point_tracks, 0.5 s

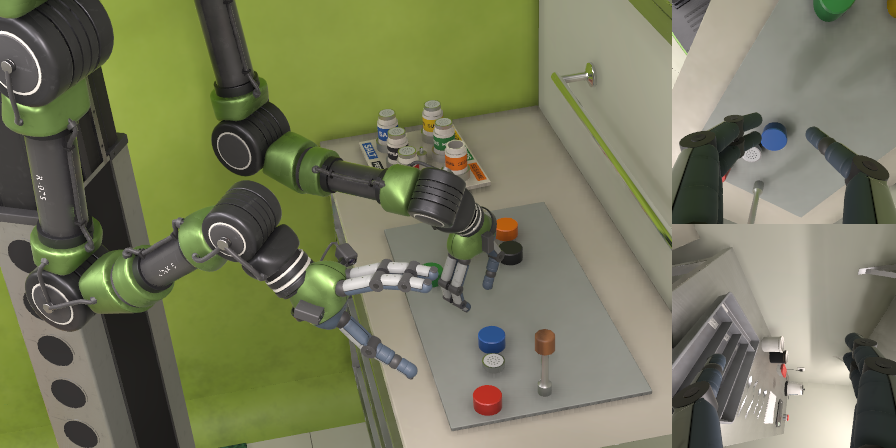R 90 118 1298, 93 30 -23, 9 -77 -63, 126, tips 0 -75 146, 12 74 147, -12 74 147. L 228 111 1837, 11 81 57, 75 -44 49, 47, tips 0 33 145, 12 -32 146, -12 -32 146. Base. Camera 1246, -10 -82 -57
0: (317.6, 291.6, 1.326)
1: (404.4, 366.8, 1.344)
2: (420.8, 277.3, 1.252)
3: (0.000, -0.075, 0.146)
4: (0.012, 0.074, 0.147)
5: (-0.012, 0.074, 0.147)
10: (470.5, 231.3, 1.768)
11: (487.1, 280.4, 1.853)
12: (459.1, 299.8, 1.820)
13: (0.000, 0.033, 0.145)
14: (0.012, -0.032, 0.146)
15: (-0.012, -0.032, 0.146)
base: (0.000, 0.000, 0.000)

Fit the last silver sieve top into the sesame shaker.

0: (317.3, 291.6, 1.326)
1: (404.2, 366.6, 1.344)
2: (420.4, 277.0, 1.252)
10: (489.5, 276.2, 1.698)
11: (508.3, 327.0, 1.779)
12: (474.5, 344.7, 1.753)
